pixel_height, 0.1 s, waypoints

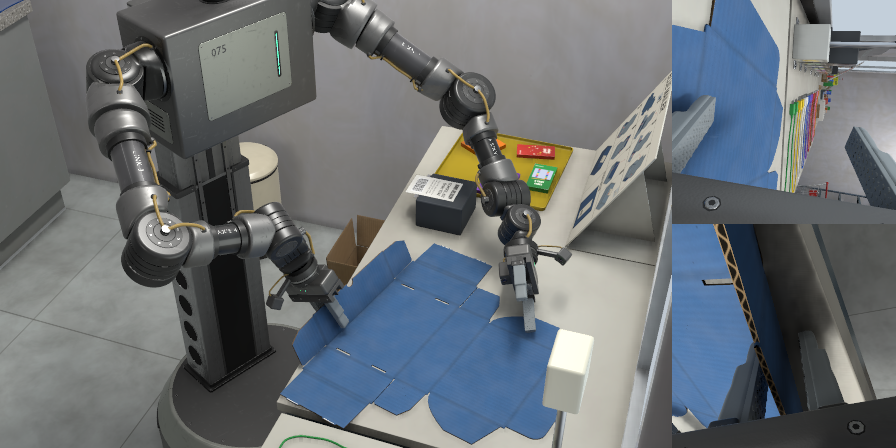R -53 1227 1340, 44 89 -8, -74 41 53, 24. L 313 1178 1297, -8 24 -97, -26 -94 -21, 100. Base. Camera 1252, -3 59 80, 100 4 0

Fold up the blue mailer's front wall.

R335320025500500501506 L525310074501501500500 B500500500
